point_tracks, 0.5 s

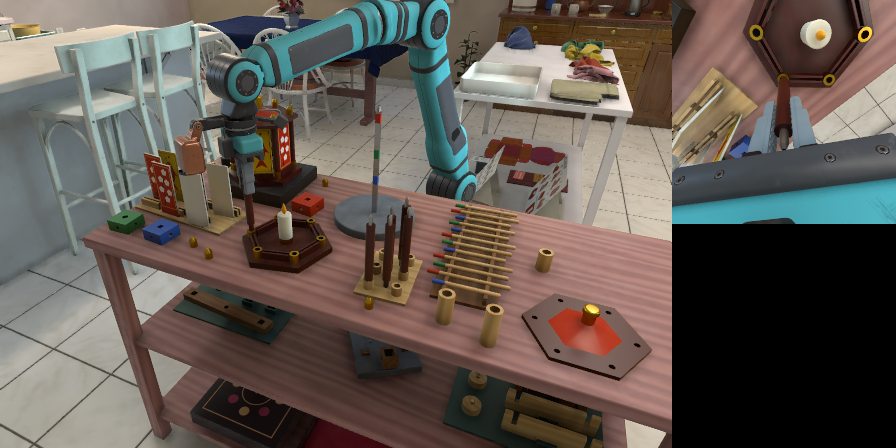R -190 -81 977, 0 86 51, 53 43 -73, 16. Camera 1336, 0 -86 -51
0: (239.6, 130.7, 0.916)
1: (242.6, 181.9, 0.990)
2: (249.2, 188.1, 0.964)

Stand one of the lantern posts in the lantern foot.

0: (240.1, 137.6, 0.924)
1: (244.4, 189.2, 0.992)
2: (248.0, 192.7, 0.977)
